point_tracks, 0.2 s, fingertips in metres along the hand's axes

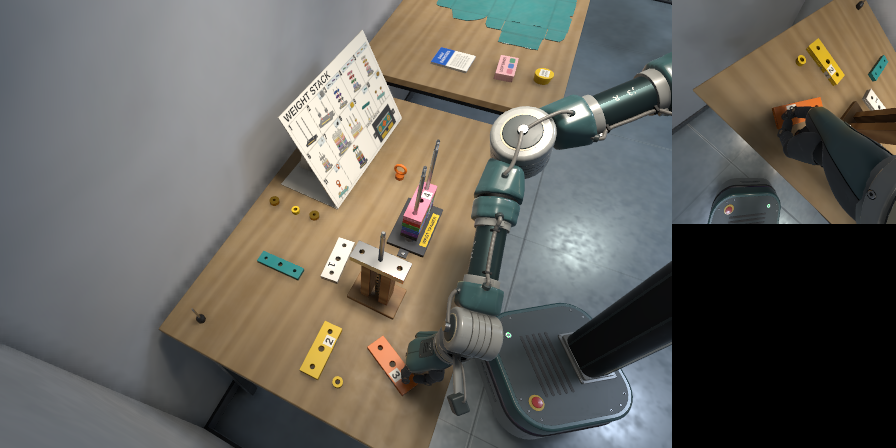R 202 305 781, 44 59 68, -87 7 49, 0, tips 32 78 94, 31 109 122, 5 40 64, -10 37 59, -22 37 55. Base. Camera 868, -4 -57 -82
0: (418.2, 353.1, 0.700)
1: (440.6, 375.7, 0.776)
2: (430.7, 374.5, 0.786)
3 thumb: (0.032, 0.078, 0.094)
4 index: (0.031, 0.109, 0.122)
5 middle: (0.005, 0.040, 0.064)
6 ring: (-0.010, 0.037, 0.059)
7 little: (-0.022, 0.037, 0.055)
base: (0.000, 0.000, 0.000)

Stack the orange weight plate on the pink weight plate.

0: (418.3, 353.4, 0.701)
1: (441.2, 375.9, 0.777)
2: (431.3, 374.7, 0.787)
3 thumb: (0.032, 0.078, 0.095)
4 index: (0.032, 0.107, 0.123)
7 little: (-0.022, 0.037, 0.054)
